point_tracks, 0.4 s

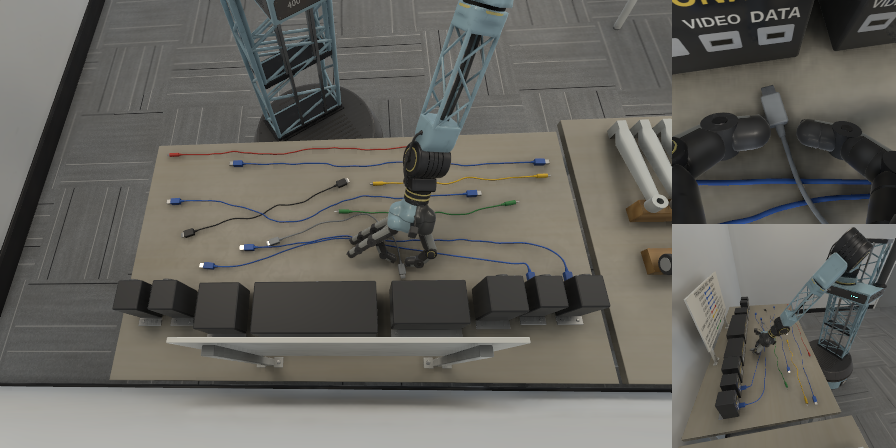R 165 99 990, -14 88 45, -97 -22 12, 20, tips 0 -23 158, 30 125 157, 0 20 160, -30 129 152. Base. Camera 976, -7 -38 -92
0: (409.5, 220.5, 0.935)
1: (406.5, 263.3, 0.987)
2: (391.2, 259.8, 0.992)
3: (0.000, -0.023, 0.158)
4: (0.030, 0.125, 0.157)
5: (0.000, 0.020, 0.160)
6: (-0.030, 0.129, 0.152)
base: (0.000, 0.000, 0.000)

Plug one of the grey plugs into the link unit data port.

0: (402.0, 220.8, 0.953)
1: (406.3, 262.7, 1.003)
2: (390.9, 262.2, 1.005)
4: (0.030, 0.124, 0.157)
6: (-0.030, 0.125, 0.157)
